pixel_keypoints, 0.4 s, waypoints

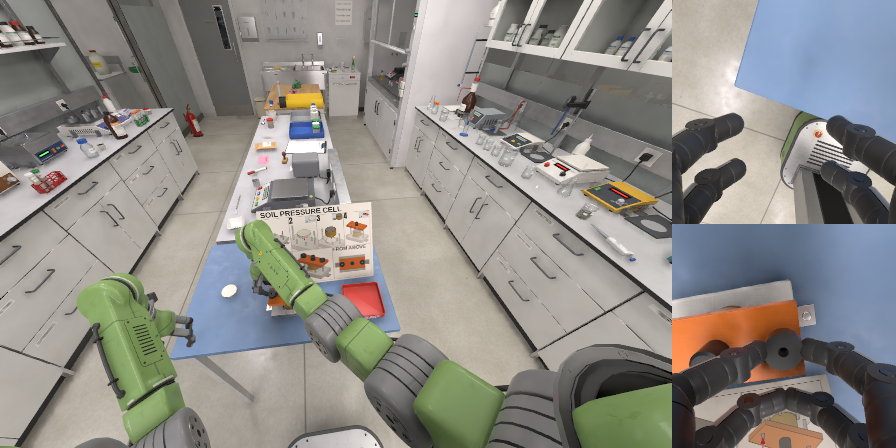R -214 219 762, 0 73 68, -100 -1 2, 19, tips 18 -17 145, 18 18 146, -18 5 141, -18 -4 141. L -449 331 621, 0 73 68, 90 -30 32, 56, tips 18 37 147, 18 -36 146, -18 -36 146, -18 36 146. Base. Camera 775, 0 -73 -68

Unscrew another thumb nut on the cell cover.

R424566492435594503429600484t500537476i500449461m500463471r500535472 L314648500356665502321687497t500500500i500500500m500500500r500500500 B500500500
